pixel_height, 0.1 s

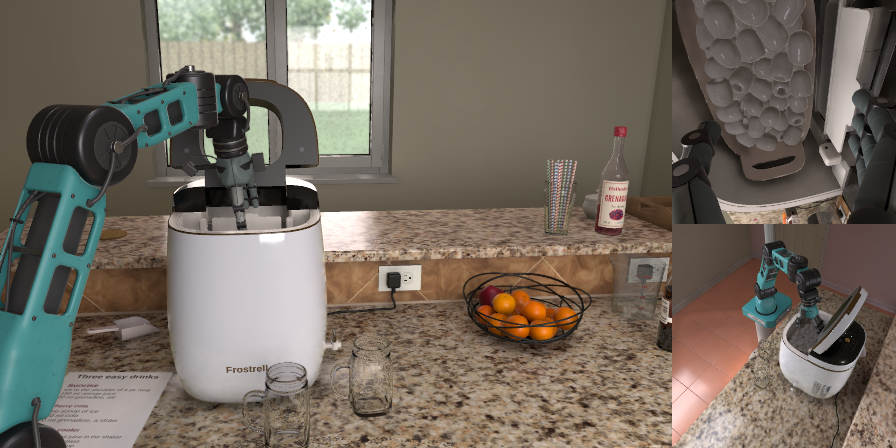R -172 256 1061, 10 97 22, -10 -21 97, 98, tips 0 -56 123, 19 54 124, 0 57 124, -19 57 124. Camera 600, 0 25 97, 100 0 0

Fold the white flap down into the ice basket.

R243217335513502495496t500505502i500497501m500497501r500497501
